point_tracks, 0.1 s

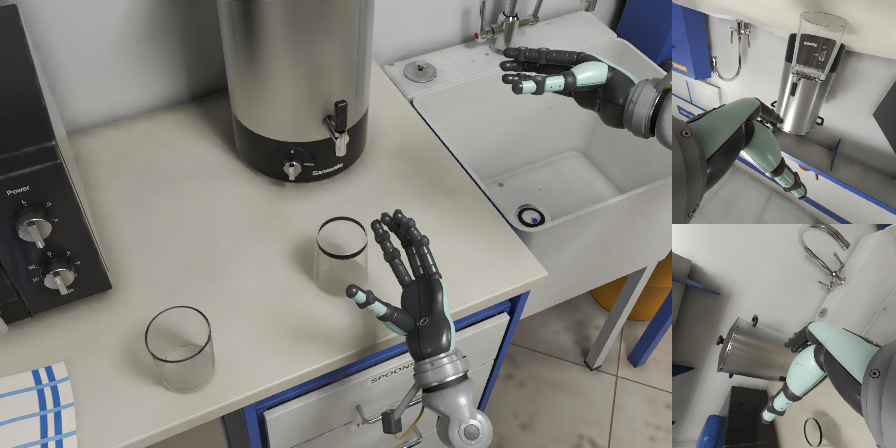R 213 -179 816, -99 -7 10, 12 -49 86, 96, tips 15 -12 123, 21 106 124, 4 106 125, -13 107 122. L 39 40 809, -65 -69 -32, -31 63 -72, 96, tips 15 12 123, 21 -106 124, 4 -106 125, -13 -107 122. Camera 822, 1 -65 -76
0: (621.8, 75.7, 0.804)
1: (521.6, 86.3, 0.766)
2: (511.5, 56.8, 0.866)
3: (0.015, -0.012, 0.123)
4: (0.021, 0.106, 0.124)
5: (0.004, 0.106, 0.125)
6: (-0.013, 0.107, 0.122)
10: (431.2, 322.9, 0.848)
11: (354.5, 291.8, 0.768)
12: (381.4, 225.9, 0.851)
13: (0.015, 0.012, 0.123)
14: (0.021, -0.106, 0.124)
15: (0.004, -0.106, 0.125)
16: (-0.013, -0.107, 0.122)

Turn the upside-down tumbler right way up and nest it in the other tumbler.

0: (621.7, 75.8, 0.804)
1: (521.7, 86.3, 0.766)
2: (511.5, 56.9, 0.866)
10: (447.3, 303.4, 0.859)
11: (352.4, 286.5, 0.805)
12: (386.1, 215.2, 0.872)
